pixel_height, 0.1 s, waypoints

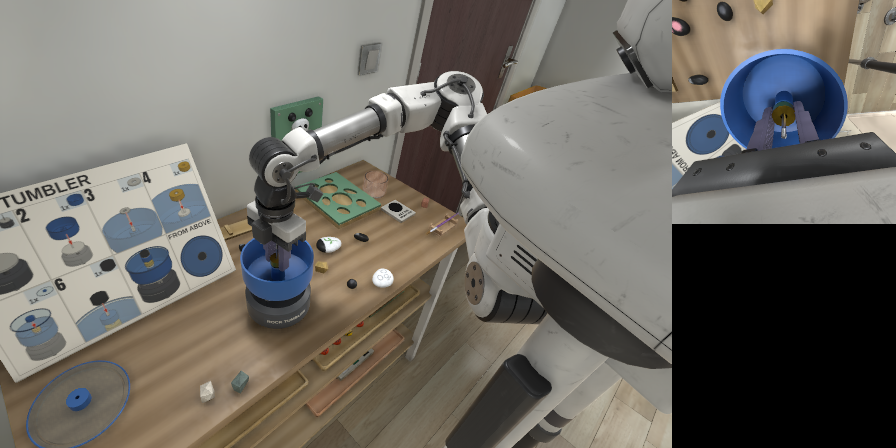R -77 529 523, 0 100 0, 77 0 -64, 28. Base. Camera 671, 5 63 77, 100 -8 0

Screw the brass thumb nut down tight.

R276259140500500500516 B500500500
